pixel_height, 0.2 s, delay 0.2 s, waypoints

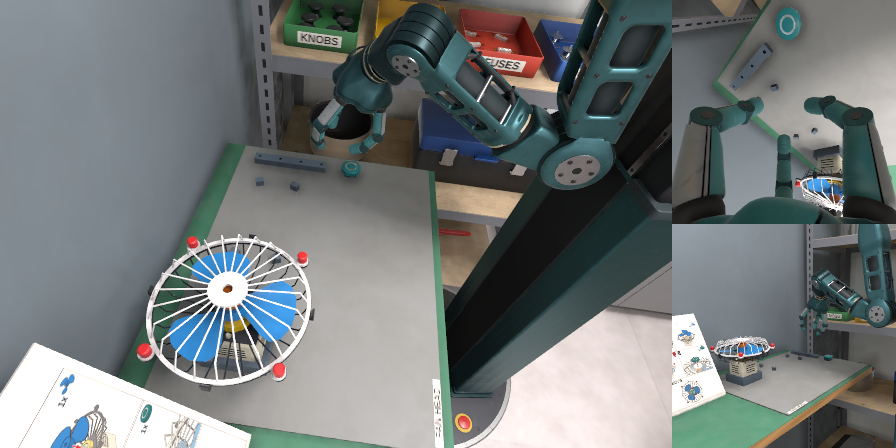R 34 418 538, -30 95 6, 19 13 -97, 55, tips 0 -36 152, 31 18 152, -31 18 152. Base. Camera 578, 6 77 63, 100 -8 0

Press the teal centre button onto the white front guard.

R350140104491534479501t500500500i500500500m500500500 B500500500
